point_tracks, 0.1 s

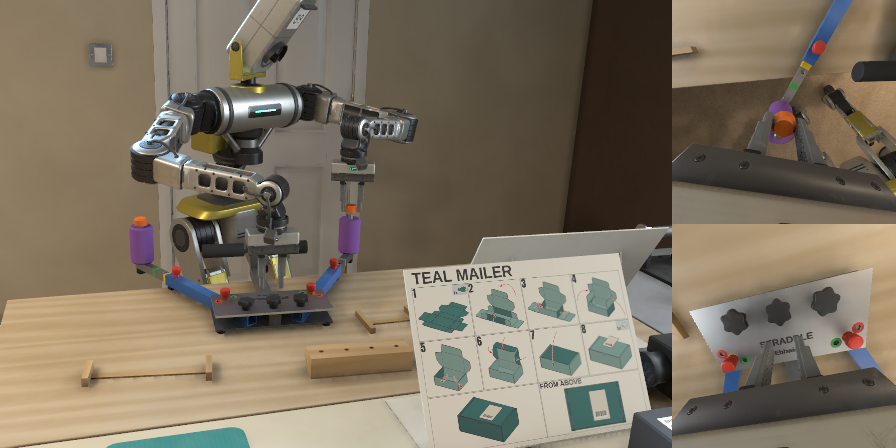R -143 129 1609, -4 96 28, -96 4 -26, 29. L 40 -45 1914, -4 96 28, -100 -4 0, 31. Base. Camera 670, 4 -96 -28
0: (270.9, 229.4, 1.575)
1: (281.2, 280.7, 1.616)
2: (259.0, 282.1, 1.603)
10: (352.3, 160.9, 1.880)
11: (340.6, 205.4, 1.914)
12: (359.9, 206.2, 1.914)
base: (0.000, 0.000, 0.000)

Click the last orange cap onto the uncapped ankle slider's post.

0: (270.8, 230.1, 1.576)
1: (281.1, 281.4, 1.616)
2: (259.0, 282.7, 1.603)
10: (352.1, 160.7, 1.882)
11: (342.3, 205.3, 1.916)
12: (357.9, 205.9, 1.916)
